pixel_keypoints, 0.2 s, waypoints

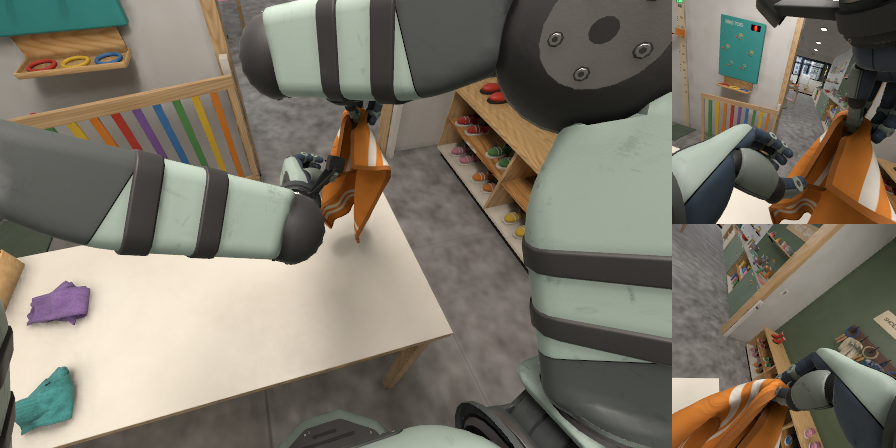R 42 -184 513, 13 44 89, 52 -79 31, 0, tips 14 34 105, 19 44 106, 2 40 104, -11 38 102. L -19 -97 523, 60 -26 76, 74 54 -40, 26, tips 13 -20 105, 18 -58 105, 3 -59 105, -10 -59 102. Base. Head -15 52. Camera 693, 0 -61 -79

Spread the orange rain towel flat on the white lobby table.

R518238500t503532483i497479490m502493496r500500500 L436429500497423502480407498t500500500i500500500m500500500r500500500 B500500500
